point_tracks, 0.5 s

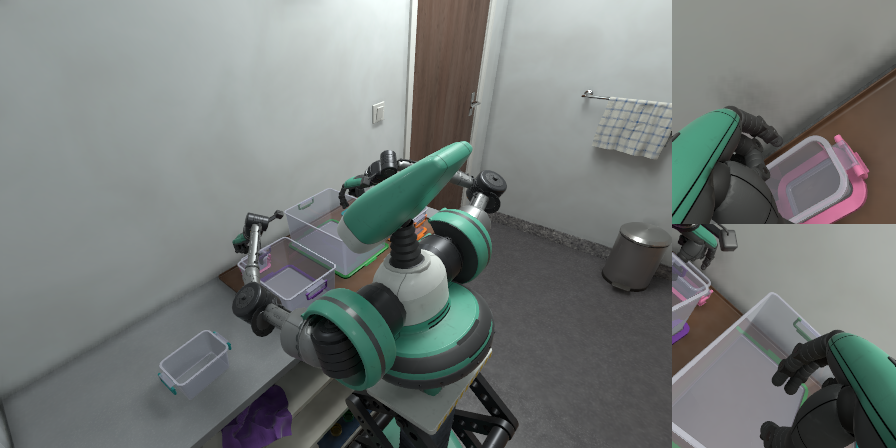R 54 -59 1252, -5 80 60, -82 -38 43, 33, tips 15 22 124, 24 71 125, 7 71 125, -10 40 66, -21 39 60. L -304 117 1341, 6 84 53, 72 33 -61, 57, tips 15 2 124, 15 -96 125, 6 -43 74, -10 -40 66, -21 -39 60. Base. Camera 866, -6 -84 -54
0: (353.7, 175.1, 1.180)
1: (357.3, 208.6, 1.240)
2: (344.2, 203.1, 1.263)
3: (0.015, 0.022, 0.124)
4: (0.024, 0.071, 0.125)
5: (0.007, 0.071, 0.125)
6: (-0.010, 0.040, 0.066)
7: (-0.021, 0.039, 0.060)
10: (245.8, 227.5, 1.277)
11: (258.3, 259.0, 1.317)
12: (246.2, 250.9, 1.364)
13: (0.015, 0.002, 0.124)
14: (0.015, -0.096, 0.125)
15: (0.006, -0.043, 0.074)
16: (-0.010, -0.040, 0.066)
17: (-0.021, -0.039, 0.060)
base: (0.000, 0.000, 0.000)

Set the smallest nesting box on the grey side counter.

3: (0.015, 0.023, 0.124)
10: (246.7, 231.7, 1.287)
11: (259.1, 262.7, 1.327)
12: (247.0, 254.6, 1.374)
15: (0.006, -0.043, 0.073)
